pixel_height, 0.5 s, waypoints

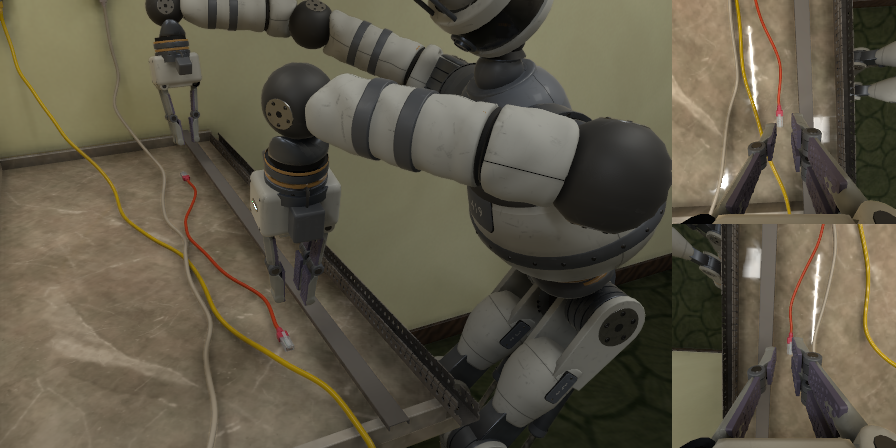R -288 382 1130, 9 98 -18, -89 0 -46, 19. L -52 382 598, -8 98 19, 93 0 37, 19. Camera 471, 0 45 89, 100 0 0

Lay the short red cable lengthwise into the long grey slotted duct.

R181157040500502500500 L286320040501495500500
